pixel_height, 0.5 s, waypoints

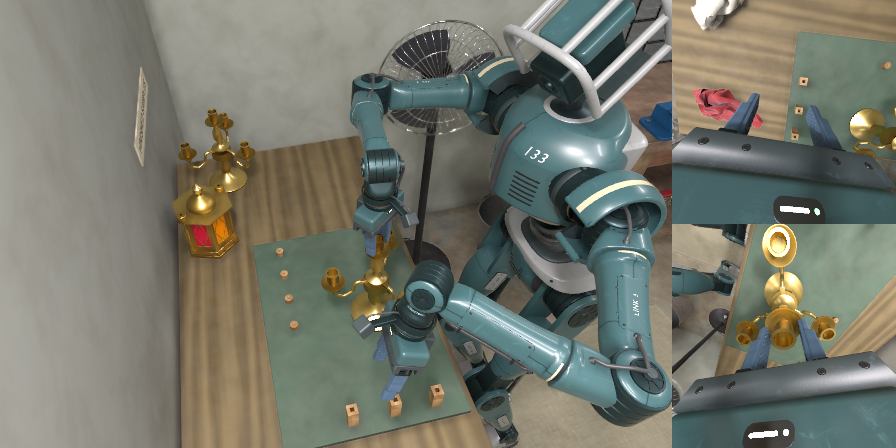R 63 820 742, 0 100 0, -62 0 -78, 39. L 56 807 435, -29 95 -14, -12 11 99, 66. Base. Camera 1081, -2 72 70, 100 3 0

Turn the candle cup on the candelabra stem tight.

R377242261500381500500 L383373273
